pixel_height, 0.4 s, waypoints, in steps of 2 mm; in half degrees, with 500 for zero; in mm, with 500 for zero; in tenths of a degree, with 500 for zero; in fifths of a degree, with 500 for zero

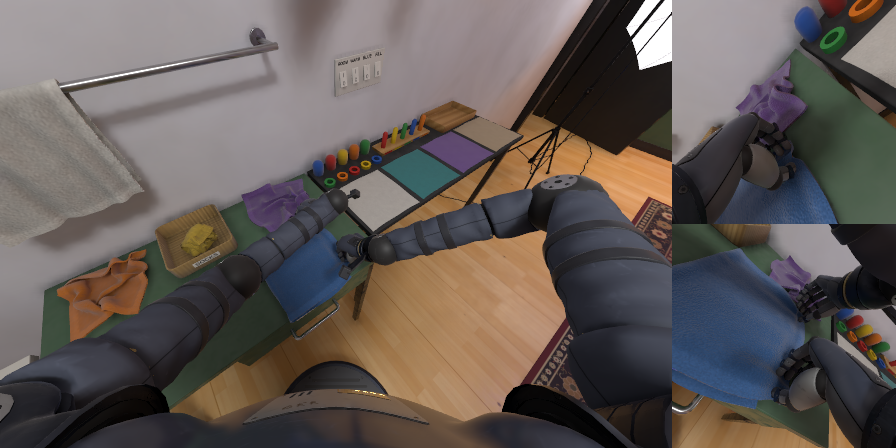R 33 638 350, -1 100 1, -61 -2 79, 18, tips 15 29 125, 21 61 126, 4 62 125, -13 62 122, -28 64 109. L -86 639 508, -16 98 -7, 61 5 -79, 19, tips 15 -30 124, 21 -65 125, 4 -62 125, -13 -61 122, -28 -67 110. Base. Head 0 52. Camera 1456, 0 79 62, 100 0 0

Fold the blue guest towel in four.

R344259407500500500489t500502499i500490500m500492500r500492500l500492500 L313223408500500500490t500495500i500506500m500508500r500508500l500508500 B500500500 E501500
